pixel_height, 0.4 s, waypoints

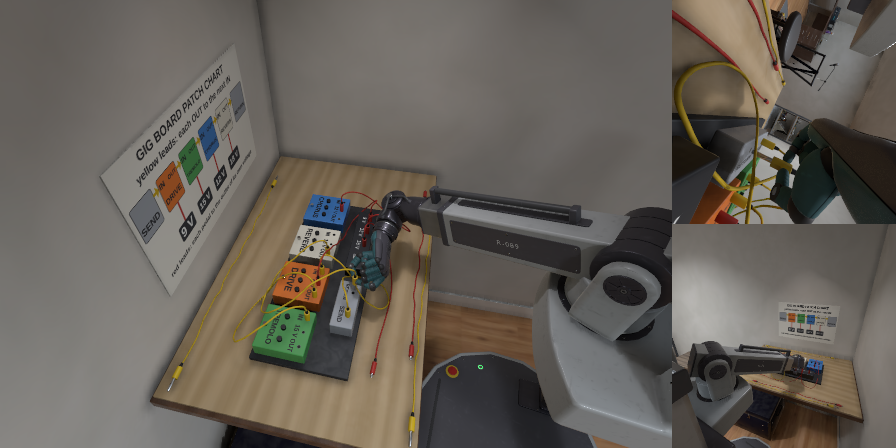R 27 782 555, -87 32 -38, 41 0 -91, 0, tips 17 36 104, 19 59 104, 7 32 70, -8 29 64, -17 31 56. Base. Camera 902, -1 72 69, 100 1 0

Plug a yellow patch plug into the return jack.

R353278120500500500501t500505497i500494498m500500501r500500498l501500501
